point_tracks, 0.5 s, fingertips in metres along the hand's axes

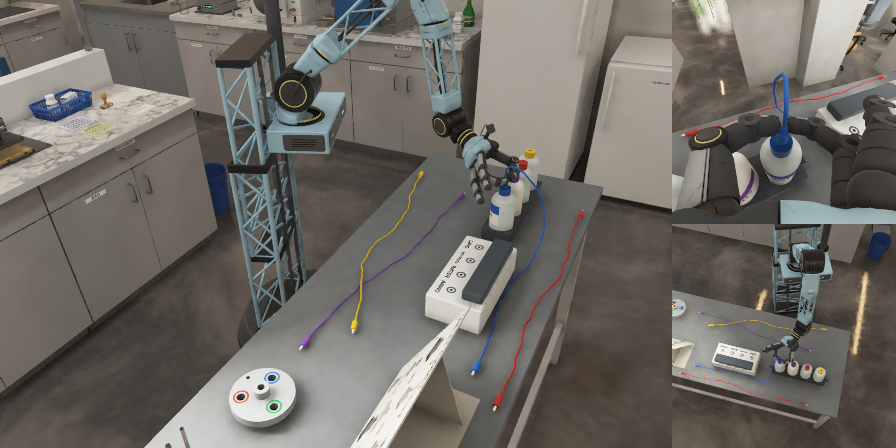R 512 -127 1657, 55 71 -44, -82 37 -44, 4, tips 0 -16 156, 30 108 170, 0 12 158, -30 108 170. Base. Camera 1039, -6 -83 -55
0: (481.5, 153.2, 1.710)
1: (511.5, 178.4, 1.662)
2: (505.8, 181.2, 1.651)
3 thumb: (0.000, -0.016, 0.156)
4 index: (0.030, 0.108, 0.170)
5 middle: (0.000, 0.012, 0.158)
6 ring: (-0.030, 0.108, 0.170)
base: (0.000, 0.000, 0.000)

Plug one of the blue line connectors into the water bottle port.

0: (480.7, 157.4, 1.719)
1: (510.1, 182.8, 1.671)
2: (505.5, 185.1, 1.662)
3 thumb: (0.000, 0.005, 0.143)
4 index: (0.030, 0.096, 0.176)
5 middle: (0.000, -0.022, 0.135)
6 ring: (-0.030, 0.096, 0.176)
